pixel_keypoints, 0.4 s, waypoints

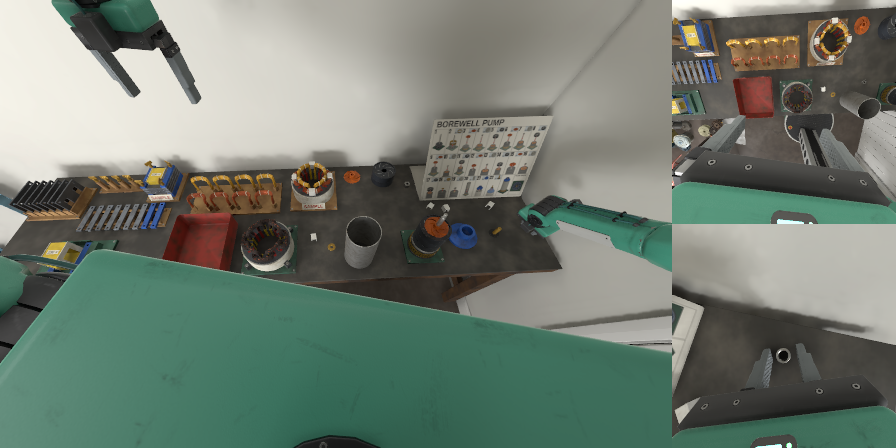R 725 12 838, 47 24 85, 43 78 -46, 36. L -307 -233 394, 0 50 86, 98 15 -9, 110. Base. Camera 749, 0 -50 -86

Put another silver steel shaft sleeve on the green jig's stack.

R701491501688499494695508508 L264161500360306500293296500 B500500500
